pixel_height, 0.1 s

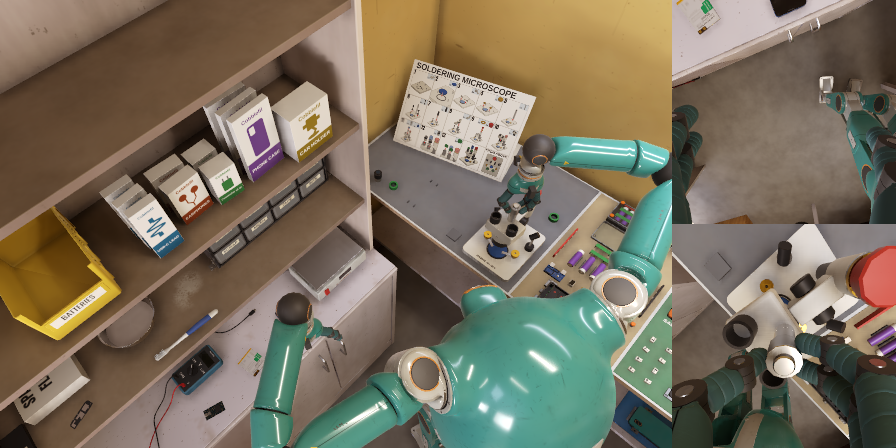R 396 1120 754, -1 100 -1, 99 1 14, 18, tips 0 -19 145, 12 16 146, -12 15 146. L -168 1146 387, 0 100 0, 94 0 33, 126, tips 0 75 145, 12 -74 147, -12 -74 147. Base. Camera 1350, -8 84 54, 100 9 0

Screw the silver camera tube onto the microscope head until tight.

R515206230499558499485t500525488i500480492m500482492 L309346204
